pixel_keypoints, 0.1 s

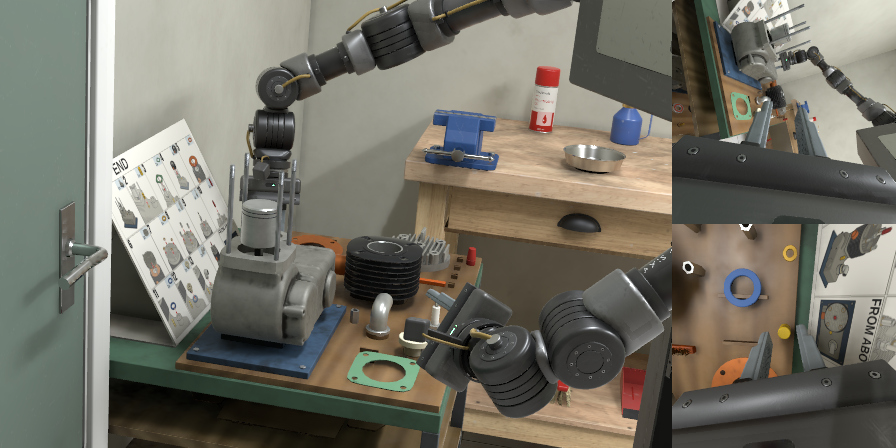R -129 33 2085, -7 100 6, -100 -6 -7, 32. L 112 107 1362, -35 -23 91, 54 -84 0, 30. Base. Camera 1542, 8 -95 -31

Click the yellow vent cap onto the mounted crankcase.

R433448503444544503417542503 L636677500 B500500500
